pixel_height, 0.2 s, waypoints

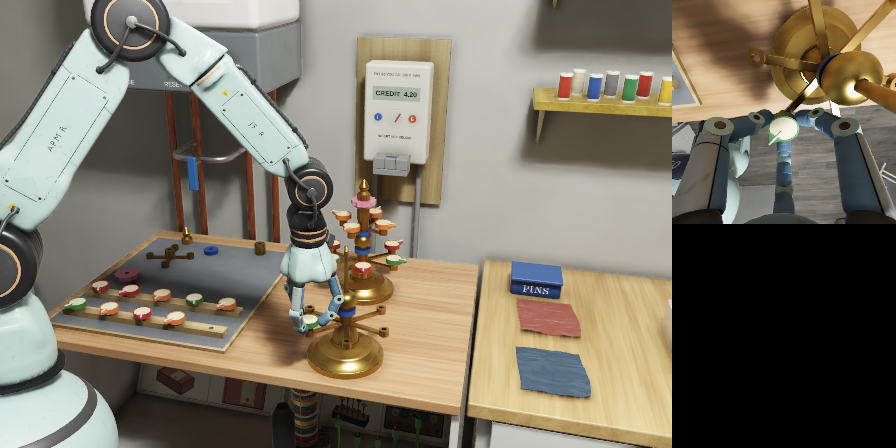R -46 574 970, -1 100 1, 63 1 -78, 30, tips 0 -23 146, 19 12 146, -20 11 146. Base. Camera 676, 0 38 93, 100 0 0

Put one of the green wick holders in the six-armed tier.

R308320098500500500485t500512495i485492493m515491492 B500500500
